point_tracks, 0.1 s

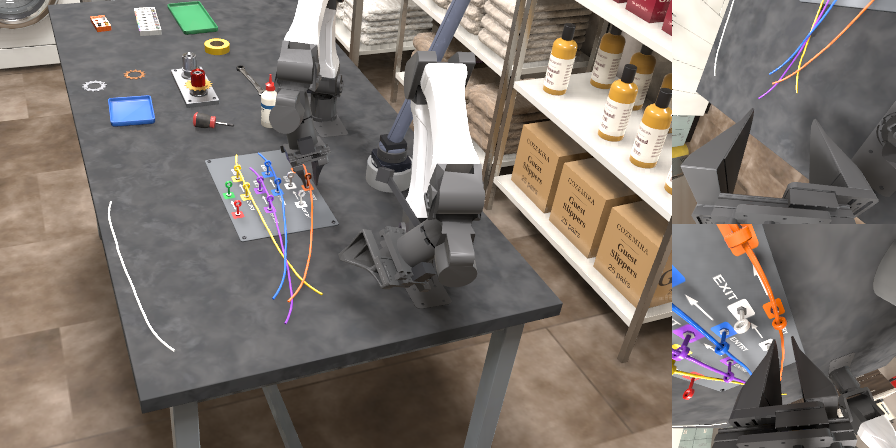R -53 -87 1635, 20 91 37, 96 -26 11, 20. L 39 53 1329, -69 50 52, 65 11 75, 75. Camera 940, 6 -80 -59
0: (295.9, 124.2, 1.591)
1: (299.4, 182.7, 1.633)
2: (318.2, 177.8, 1.637)
10: (412.3, 218.6, 1.266)
11: (376.1, 257.4, 1.364)
12: (340.3, 252.9, 1.293)

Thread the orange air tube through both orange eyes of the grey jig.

0: (297.1, 132.2, 1.581)
1: (301.5, 190.9, 1.622)
2: (320.3, 185.6, 1.627)
10: (412.3, 218.6, 1.266)
11: (376.1, 257.4, 1.364)
12: (340.3, 253.0, 1.293)
